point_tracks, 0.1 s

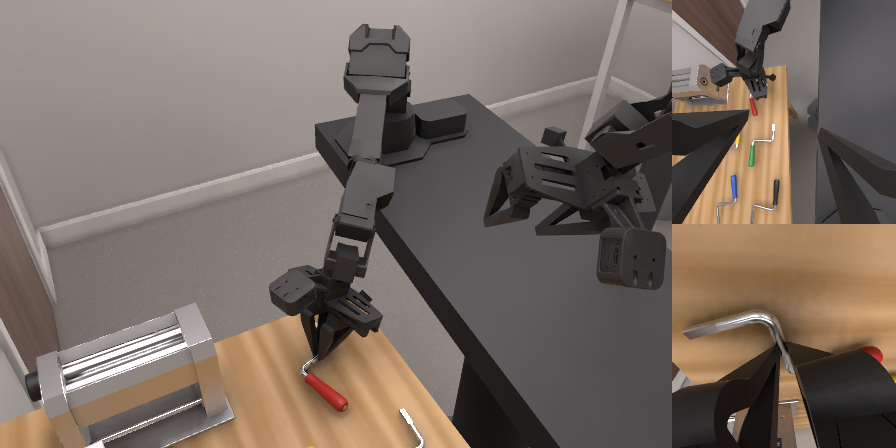R -25 185 856, -24 90 36, 70 42 -58, 8. L 191 2 622, -38 43 82, 92 13 36, 66. Camera 1511, -1 -79 -62
0: (338.1, 278.8, 0.813)
1: (311.1, 345.8, 0.864)
2: (324.4, 356.3, 0.848)
10: (603.6, 166.2, 0.524)
11: (550.1, 229.7, 0.637)
12: (483.4, 218.9, 0.606)

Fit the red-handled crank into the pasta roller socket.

0: (335.9, 266.6, 0.806)
1: (311.2, 339.3, 0.848)
2: (321.5, 346.1, 0.837)
10: (603.6, 166.3, 0.524)
11: (550.1, 229.8, 0.638)
12: (483.5, 219.0, 0.607)
